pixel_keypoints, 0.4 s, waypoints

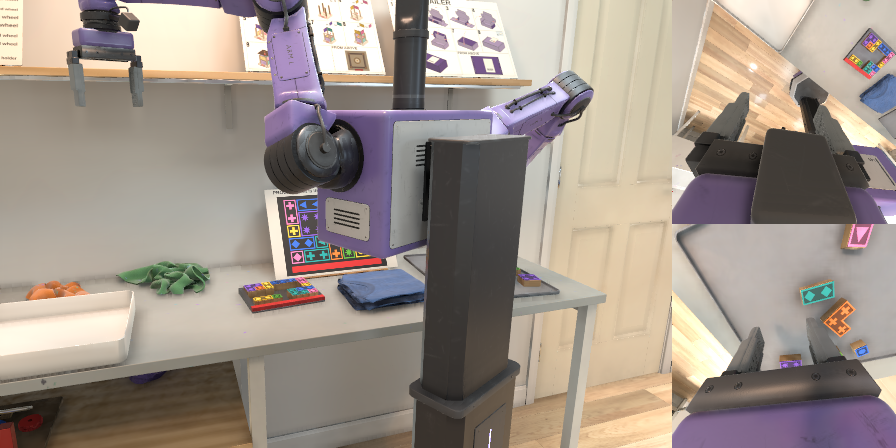R 458 102 1460, -1 97 23, -11 -23 97, 60. L -429 -235 918, 0 97 23, 72 -16 67, 94. Base. Camera 526, 0 -97 -23

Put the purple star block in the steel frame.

R693500509694564509683551509 L268214500 B500500500
